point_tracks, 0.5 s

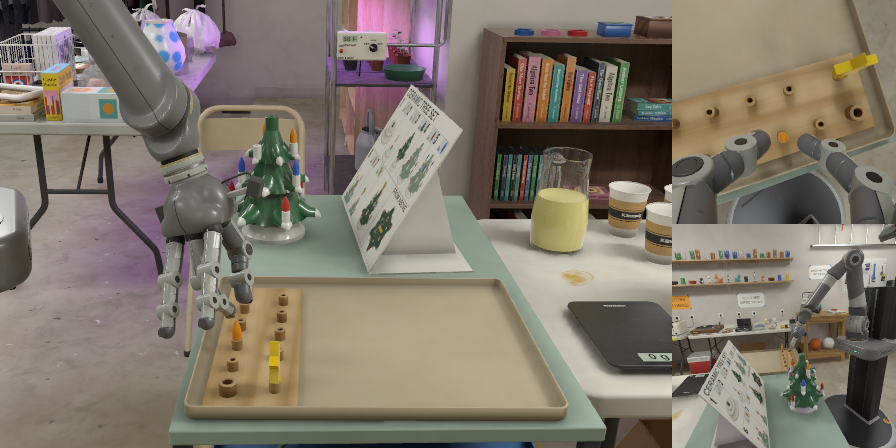R -143 101 1036, 33 93 18, -32 28 -91, 26, tips 0 -26 176, 30 124 157, 0 24 178, -30 125 157. Base. Camera 555, 2 -93 -36
0: (201.8, 215.5, 1.015)
1: (239.8, 289.3, 1.056)
2: (225.3, 301.5, 1.015)
3: (0.000, -0.026, 0.176)
4: (0.030, 0.124, 0.157)
5: (0.000, 0.024, 0.178)
6: (-0.030, 0.125, 0.157)
base: (0.000, 0.000, 0.000)

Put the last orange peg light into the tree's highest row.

0: (201.8, 218.1, 1.014)
1: (240.0, 292.0, 1.055)
2: (225.4, 304.1, 1.014)
3: (0.000, -0.025, 0.175)
5: (0.000, 0.023, 0.178)
